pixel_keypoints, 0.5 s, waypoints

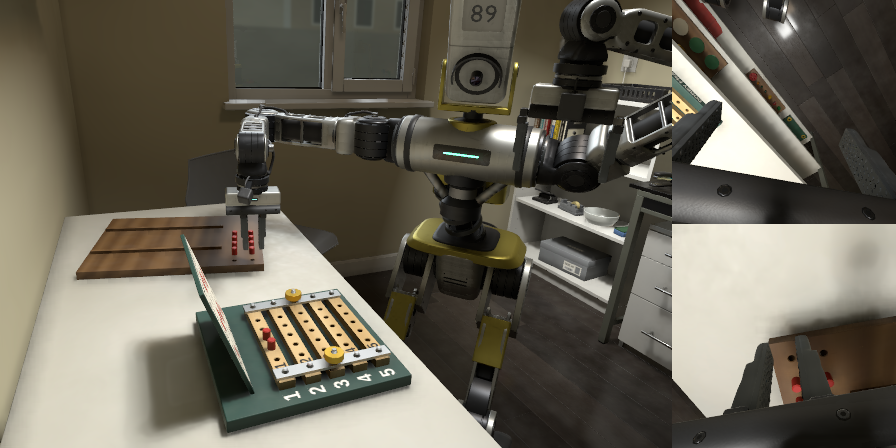R -178 42 1043, -4 94 35, -97 4 -23, 22. L 340 -85 737, -4 94 35, 89 19 -40, 110. Base. Camera 486, 4 -94 -35

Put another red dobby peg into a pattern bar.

R414437568425511565406512567 L737295500768426500676407500 B500500500
